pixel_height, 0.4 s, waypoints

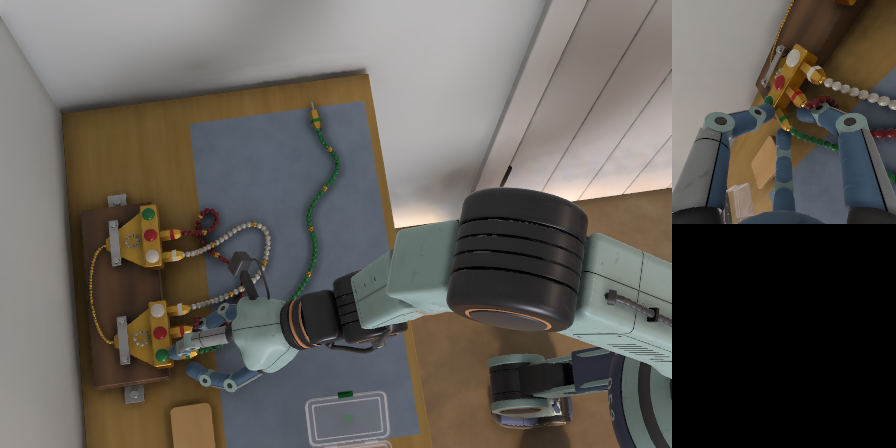R -169 1261 226, -86 50 -12, 50 86 6, 26, tips 0 -20 147, 18 14 146, -17 10 146. Base. Camera 1299, 1 96 30, 100 -1 0

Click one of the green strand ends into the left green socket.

R200351036500500500504t500501500i509491501m499500500
